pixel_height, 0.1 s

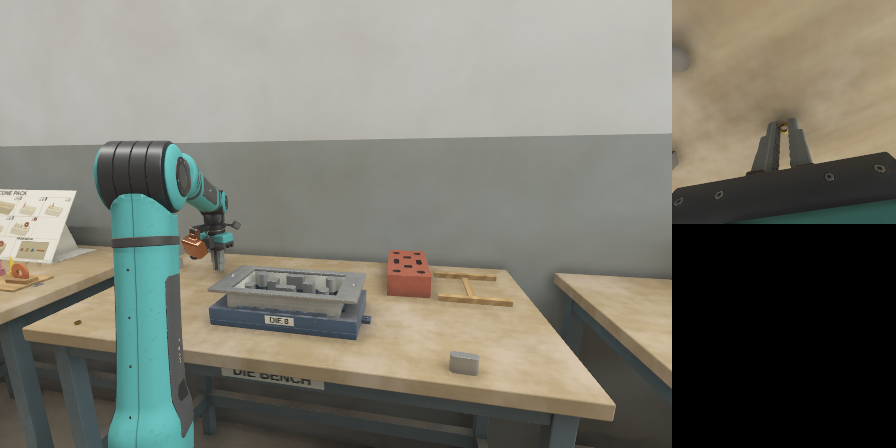R -411 384 1080, 0 100 -1, 91 0 -42, 12. Camera 408, 0 21 98, 100 1 0

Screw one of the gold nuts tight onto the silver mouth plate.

R217253070500499500488
